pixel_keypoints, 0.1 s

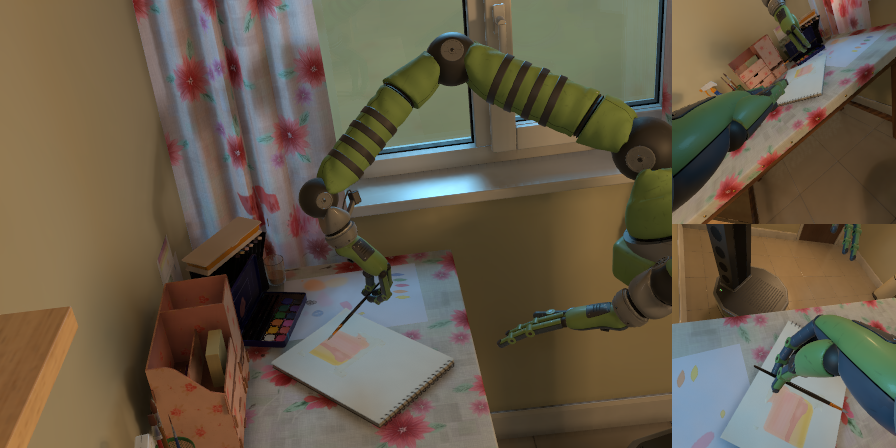R 70 141 1764, 4 69 72, 79 42 -45, 2, tips 15 31 146, 24 47 144, 6 48 144. L 420 248 1495, -6 83 55, 96 20 -19, 31, tips 63 -122 85, 27 -162 112, 4 -174 118. Camera 1125, -14 -86 -49

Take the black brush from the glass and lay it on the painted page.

R539573496541636488546641488t501513499i497492496m500494497 L753630500753715500720704500t500500500i500500500m500500500
